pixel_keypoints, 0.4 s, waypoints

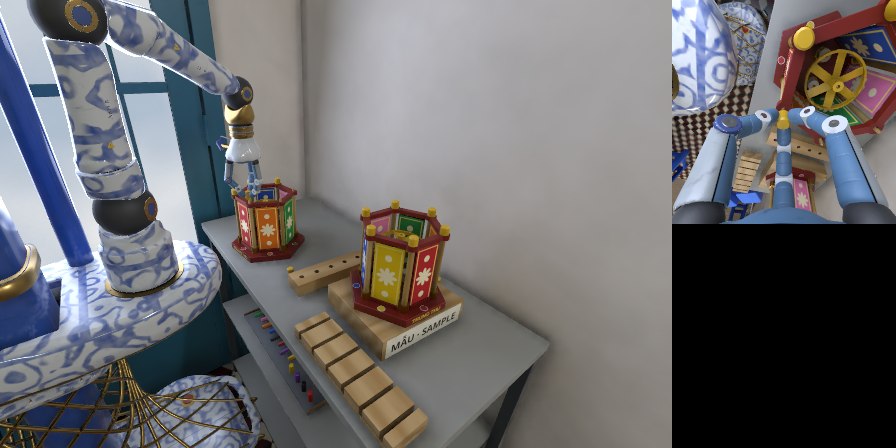R -240 -88 884, -2 89 45, 90 -18 39, 12, tips 0 -15 146, 11 7 146, -12 7 145. Base. Camera 542, 2 -89 -46

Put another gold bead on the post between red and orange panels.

R408392507409457509416455504t500508497i490494494m509493495 B500500500
